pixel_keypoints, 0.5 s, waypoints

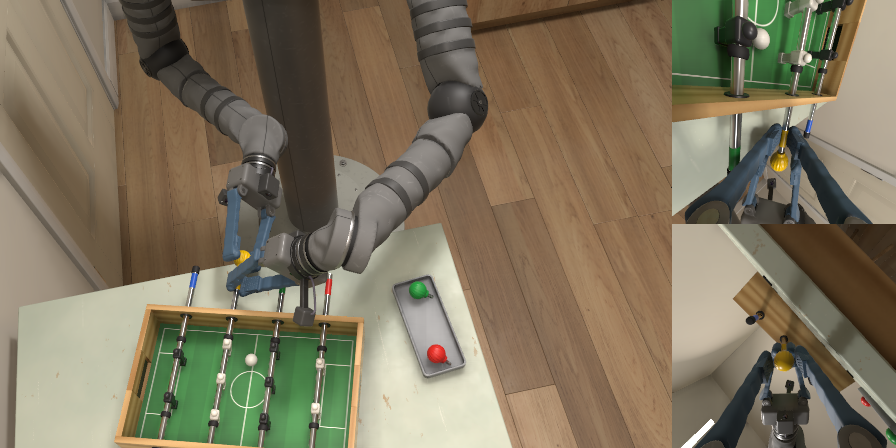R -157 58 1230, -9 86 -50, 59 45 67, 35. L -158 97 1203, -70 29 65, -70 -41 -58, 9. Camera 1143, -5 -50 -86

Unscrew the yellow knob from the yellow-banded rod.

R417460500392552523420548477 L452559500399583502409590498
